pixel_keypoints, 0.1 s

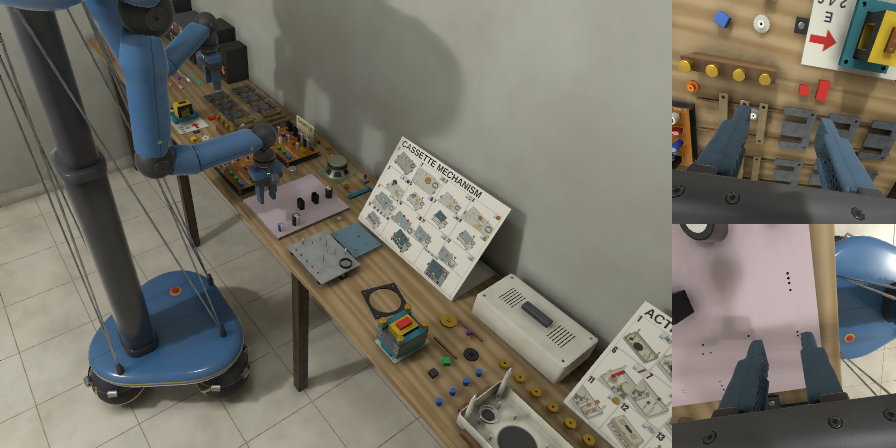R -221 -87 1632, -5 75 66, -81 36 -47, 32. L -464 -533 1940, -5 76 65, -57 -55 60, 60. Base. Camera 1068, 4 -76 -65

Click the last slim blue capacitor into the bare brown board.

R436427476445469477431478477 L373243500 B500500500
